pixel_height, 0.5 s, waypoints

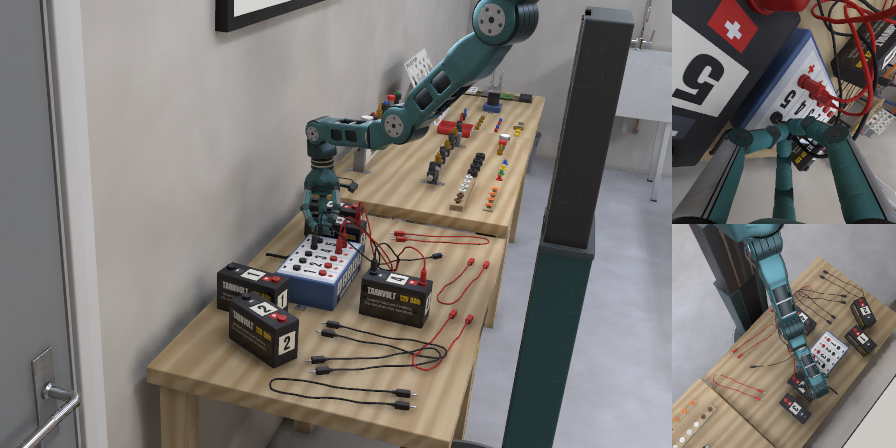R 12 779 1811, 3 77 -63, -10 -63 -77, 4, tips 0 -3 150, 12 7 151, -12 7 152. Base. Camera 888, 3 39 92, 100 -6 0

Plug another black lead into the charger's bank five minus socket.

R320227104500500500496t500506496i485492491m516493491 B500500500
